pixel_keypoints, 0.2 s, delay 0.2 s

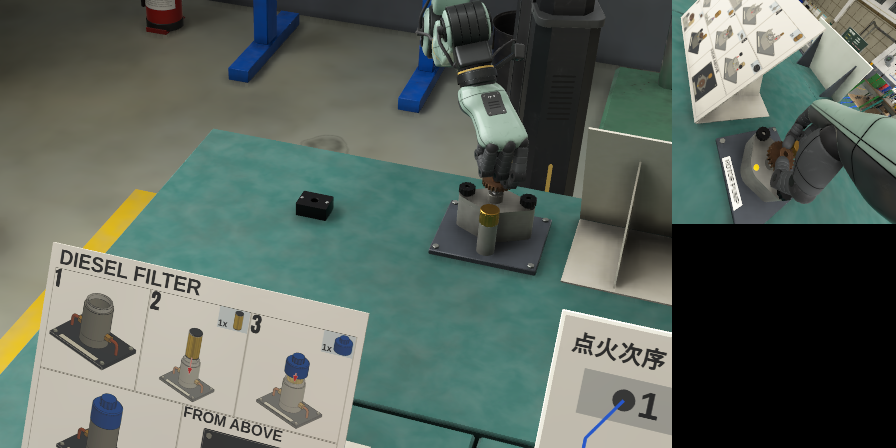R 268 -71 1858, -3 82 57, 36 54 -76, 7, tips 23 37 129, 24 72 131, 8 54 76, -13 51 68. Base. Camera 1099, 2 -82 -57

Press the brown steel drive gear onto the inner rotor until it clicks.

R666341501656431499661440502t501509497i502490494m500499501r500500500 B500500500
